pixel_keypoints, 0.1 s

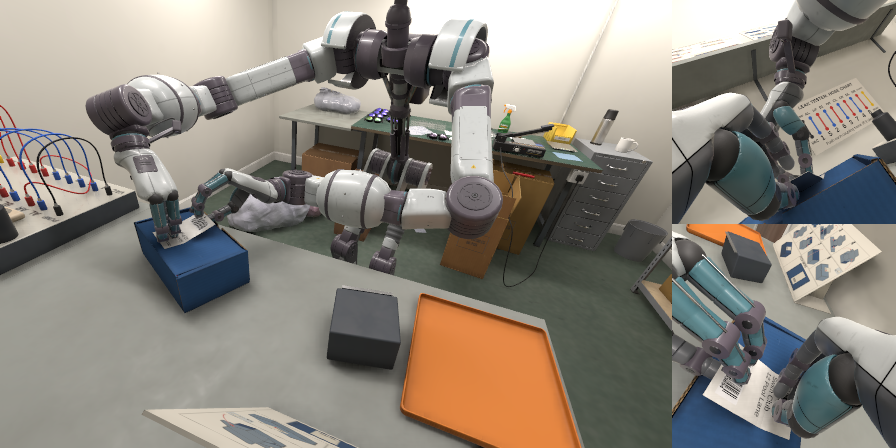R -363 12 660, -10 86 51, 61 45 -65, 2, tips 22 46 152, 29 69 153, 6 70 153. L -304 -26 705, -67 69 -28, 29 59 75, 17, tips 21 -37 153, 30 -75 155, 6 -75 154. Base. Camera 491, 9 -85 -51

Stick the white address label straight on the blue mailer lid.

R322439511332510512335520506t499500501i500501501m500502501 L409432505376488506366473506t500499500i500500500m500500500 B500500500
